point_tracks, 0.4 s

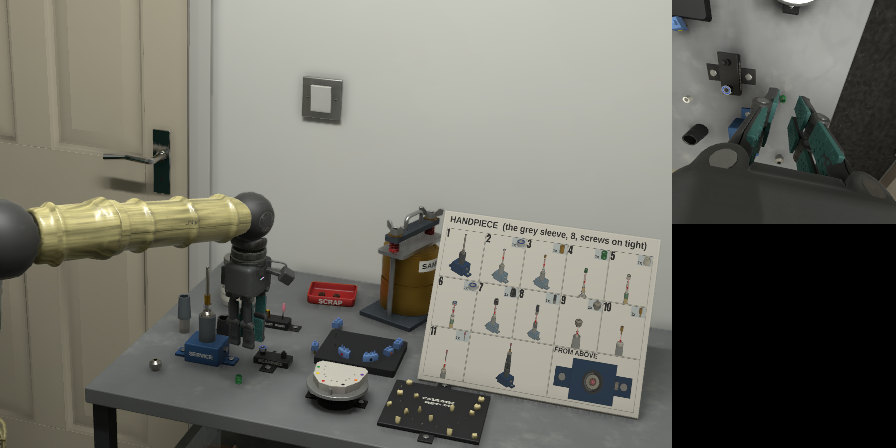R -165 203 1747, -6 94 34, -43 28 -86, 23. Base. Camera 896, 5 -94 -34
0: (247.3, 272.8, 1.707)
1: (251.7, 328.0, 1.766)
2: (239.7, 337.0, 1.729)
base: (0.000, 0.000, 0.000)

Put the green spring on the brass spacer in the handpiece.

0: (247.7, 300.3, 1.722)
1: (252.3, 354.1, 1.781)
2: (240.4, 363.6, 1.744)
